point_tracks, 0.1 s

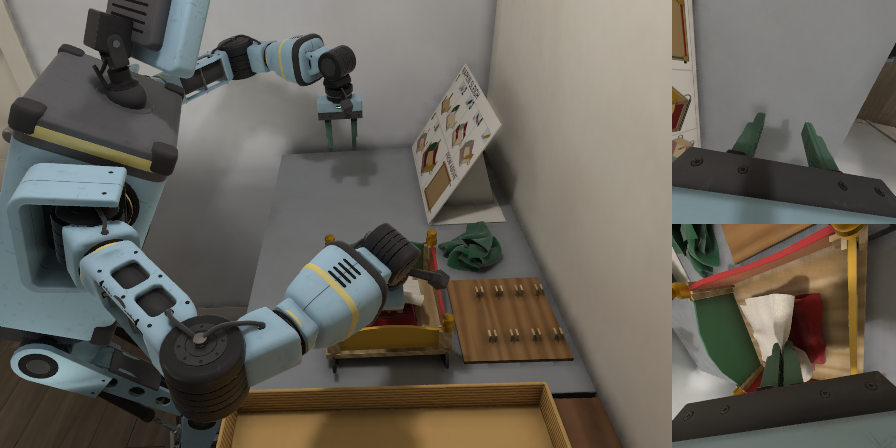R 94 131 957, 7 42 91, 2 91 -42, 3. L 17 -216 1348, 7 81 58, -100 4 6, 51. Base. Camera 1527, -7 -81 -58
0: (386.9, 272.1, 0.848)
1: (385.0, 287.4, 0.962)
2: (385.7, 299.2, 0.952)
10: (338.5, 97.2, 1.279)
11: (328.0, 141.6, 1.350)
12: (354.9, 140.2, 1.346)
base: (0.000, 0.000, 0.000)

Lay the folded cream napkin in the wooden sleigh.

0: (387.3, 280.1, 0.847)
1: (385.4, 294.7, 0.960)
2: (386.1, 306.0, 0.951)
10: (338.6, 97.3, 1.279)
11: (328.0, 141.7, 1.350)
12: (354.9, 140.3, 1.346)
